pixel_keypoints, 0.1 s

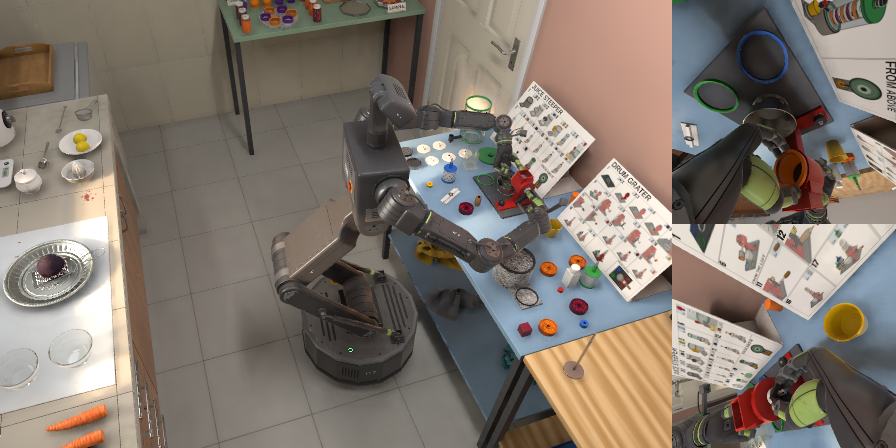R 730 -108 2126, -23 -70 68, 67 39 63, 18, tips 14 30 124, 23 63 125, 6 63 125, -10 43 56, -22 42 51. L 699 -182 2194, 28 71 -64, 26 -70 -66, 49, tips 15 -15 124, 24 -80 125, 6 -79 125, -10 -43 56, -22 -42 51. Base. Camera 1569, 0 -69 -72

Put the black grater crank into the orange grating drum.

R708488501690453503694457499t502526491i499486496m499486494r500499500l501499501 L664399500682420502675436498t503464490i498520496m499518495r500500500l501500500 B500500500
